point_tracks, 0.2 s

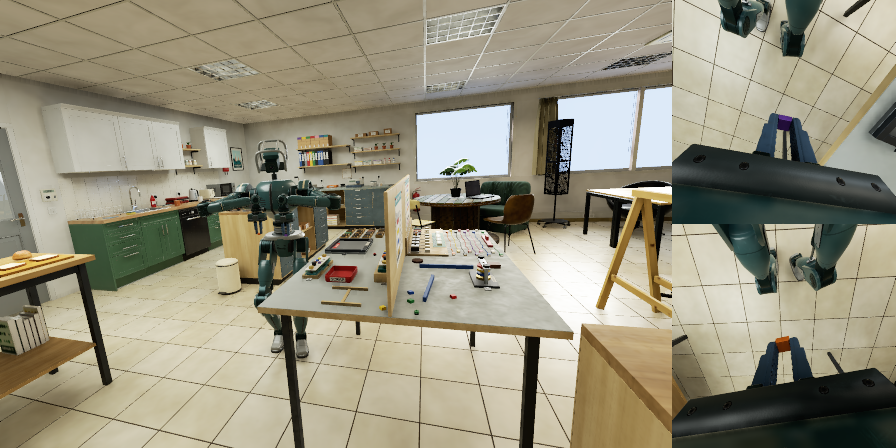R -491 52 1899, 7 98 18, 99 -5 -11, 18. L -300 58 1795, 7 98 18, 99 -5 -11, 18. Base. Camera 492, -7 -98 -19
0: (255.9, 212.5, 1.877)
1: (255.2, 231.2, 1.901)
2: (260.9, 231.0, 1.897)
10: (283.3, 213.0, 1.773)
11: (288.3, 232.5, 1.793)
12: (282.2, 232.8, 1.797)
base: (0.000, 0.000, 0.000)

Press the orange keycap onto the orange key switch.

0: (255.8, 212.6, 1.876)
1: (256.5, 231.2, 1.899)
2: (259.5, 231.1, 1.897)
10: (283.2, 213.1, 1.772)
11: (286.8, 232.6, 1.793)
12: (283.6, 232.8, 1.795)
base: (0.033, -0.019, 0.072)
